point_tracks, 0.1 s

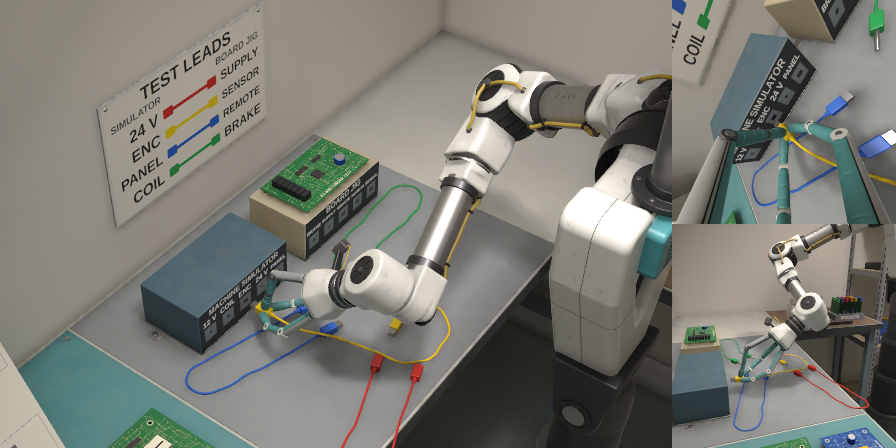R -115 141 1882, -62 20 76, 53 82 22, 6, tips 0 -3 196, 11 6 199, -11 6 199. Base. Camera 1407, 1 -75 -66
0: (309.1, 296.8, 1.791)
1: (262.1, 301.0, 1.879)
2: (270.5, 313.4, 1.885)
3: (0.000, -0.003, 0.196)
4: (0.011, 0.006, 0.199)
5: (-0.011, 0.006, 0.199)
base: (0.000, 0.000, 0.000)

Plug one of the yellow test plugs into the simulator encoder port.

0: (306.7, 297.0, 1.794)
1: (257.8, 297.7, 1.881)
2: (270.3, 316.5, 1.890)
3: (0.000, 0.001, 0.195)
4: (-0.024, -0.002, 0.183)
5: (0.023, -0.002, 0.184)
